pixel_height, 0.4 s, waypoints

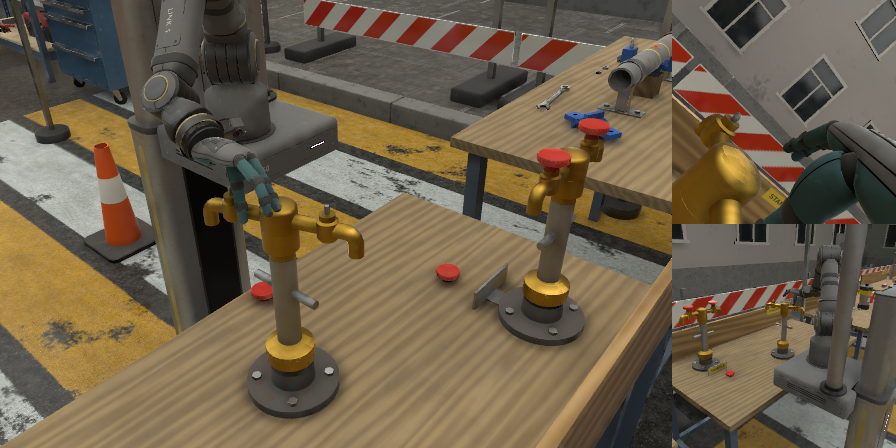R -113 390 664, 33 84 -43, 51 -54 -66, 81, tips 11 -7 104, 18 89 104, 4 90 106. Base. Camera 727, -1 53 85, 100 3 0

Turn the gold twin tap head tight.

R308193336500500500500t501495499i500500500m500500500 B500500500
